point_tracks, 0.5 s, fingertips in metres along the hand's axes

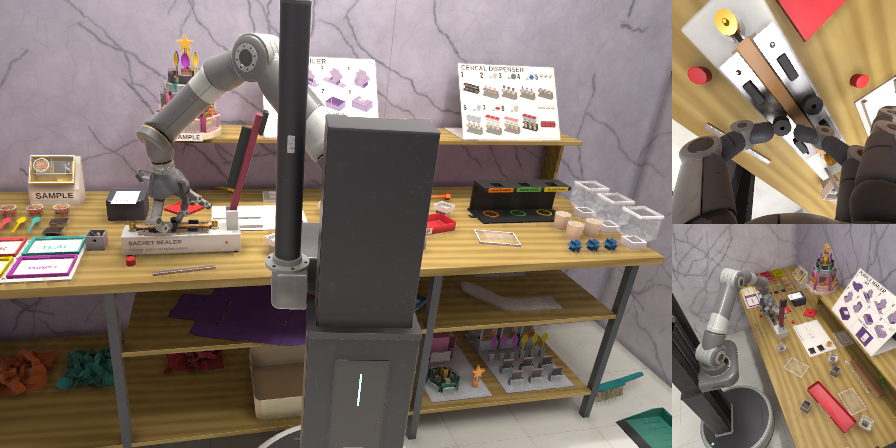R -473 1 1542, 0 86 52, 44 -47 77, 23, tips 0 -25 158, 30 121 161, 0 22 160, -30 122 160. Base. Camera 739, 7 -91 -40
0: (166.4, 186.8, 1.480)
1: (168.2, 226.8, 1.525)
2: (178.2, 219.9, 1.558)
3 thumb: (0.000, -0.025, 0.158)
4 index: (0.030, 0.121, 0.161)
5 middle: (0.000, 0.022, 0.160)
6 ring: (-0.030, 0.122, 0.160)
base: (0.000, 0.000, 0.000)

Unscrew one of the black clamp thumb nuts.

0: (164.6, 186.1, 1.486)
1: (166.0, 225.7, 1.533)
2: (180.8, 221.5, 1.550)
4 index: (0.030, 0.125, 0.157)
6 ring: (-0.030, 0.124, 0.157)
